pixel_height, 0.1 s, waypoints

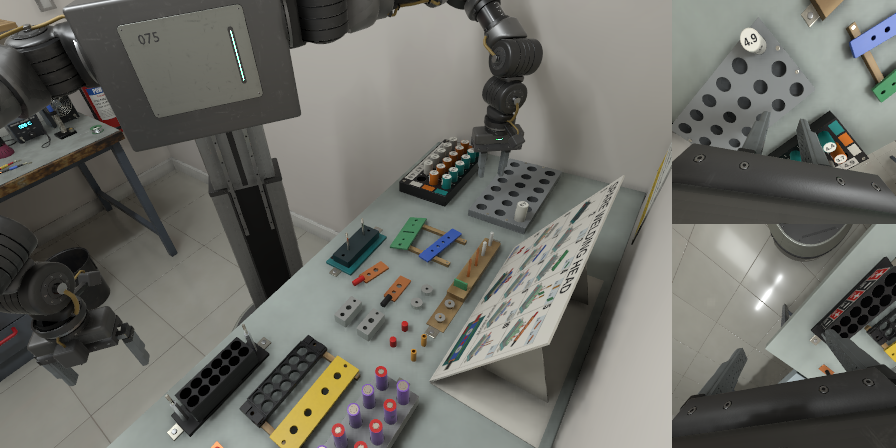R -460 570 353, 0 100 0, 97 0 25, 110. L 337 598 867, 0 100 0, -100 0 7, 38. Base. Camera 713, -7 64 76, 99 12 0

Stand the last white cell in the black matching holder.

R107366142 L507180114500507500500 B500500500
